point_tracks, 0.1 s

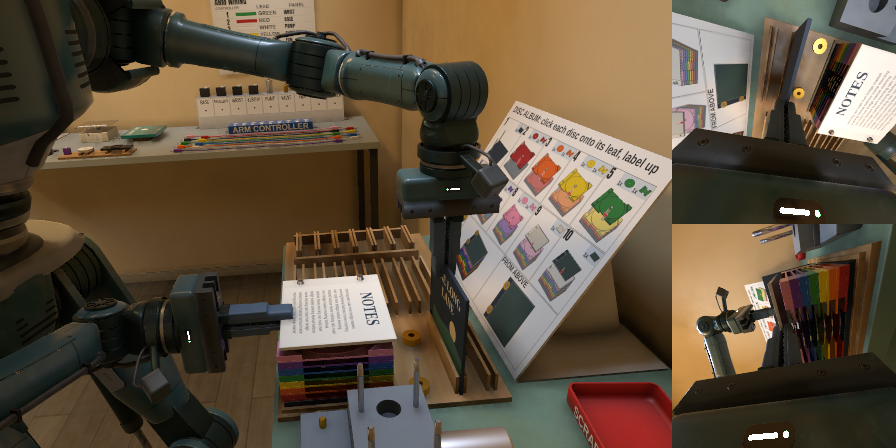R -63 111 591, 100 -7 5, 5 92 39, 3. L 134 50 614, 5 92 38, -100 7 -5, 3. Base. Camera 421, -5 -92 -39
0: (180.4, 324.3, 0.584)
1: (281.5, 307.8, 0.586)
2: (283.1, 324.1, 0.595)
10: (446.7, 170.3, 0.568)
11: (433.6, 264.3, 0.613)
12: (452.1, 263.0, 0.614)
base: (0.000, 0.000, 0.000)

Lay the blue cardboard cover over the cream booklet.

0: (180.1, 323.0, 0.584)
1: (281.6, 308.2, 0.586)
2: (282.9, 322.7, 0.594)
10: (446.9, 162.2, 0.564)
11: (435.1, 257.3, 0.610)
12: (451.1, 256.2, 0.611)
